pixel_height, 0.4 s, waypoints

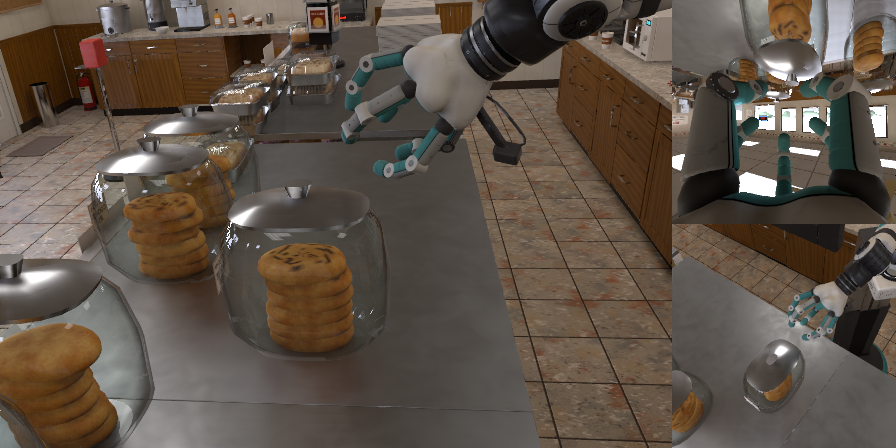R 34 217 664, -67 61 42, -73 -64 -24, 70, tips 0 -43 147, 41 -13 146, 25 34 146, -25 35 146, -41 -13 147. Camera 537, -3 45 89, 100 7 0

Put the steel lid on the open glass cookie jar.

done
